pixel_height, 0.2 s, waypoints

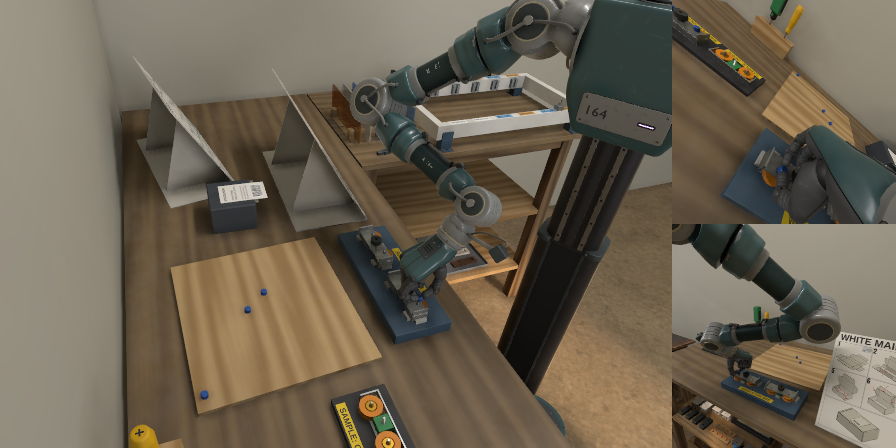R 194 701 685, 1 100 0, -94 1 -35, 2, tips 18 34 106, 19 57 108, 7 44 64, -10 41 58, -22 41 52. Base. Camera 754, 3 60 80, 100 -4 0

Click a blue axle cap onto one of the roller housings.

R416301047500499500498t500504498i500496498m500500500r500500500l500499500 B500500500
